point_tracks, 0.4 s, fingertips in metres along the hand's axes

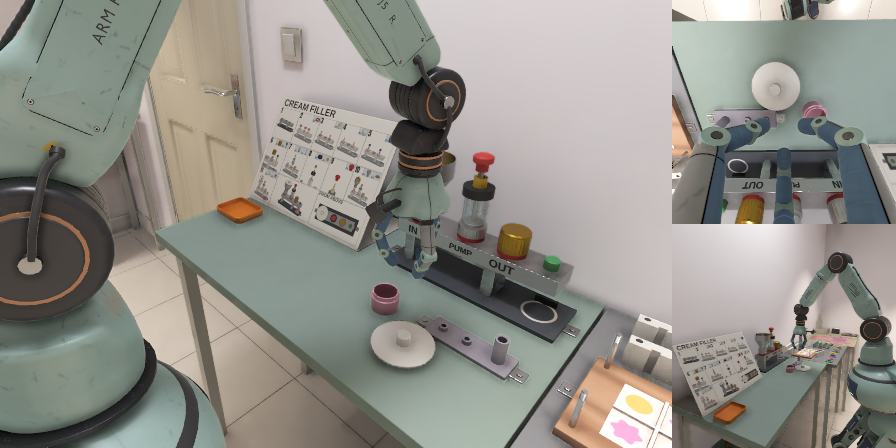R 117 56 664, 1 87 48, -24 -47 85, 37, tips 0 -27 147, 23 13 147, -23 13 147. Base. Camera 519, 0 -88 -48
0: (416.5, 188.2, 0.606)
1: (417.5, 269.0, 0.640)
2: (403.1, 249.2, 0.688)
3 thumb: (0.000, -0.027, 0.147)
4 index: (0.023, 0.013, 0.147)
5 middle: (-0.023, 0.013, 0.147)
base: (0.000, 0.000, 0.000)

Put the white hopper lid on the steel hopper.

0: (409.0, 247.1, 0.622)
1: (410.8, 323.2, 0.655)
2: (397.1, 300.2, 0.704)
4 index: (0.023, 0.014, 0.147)
5 middle: (-0.023, 0.014, 0.147)
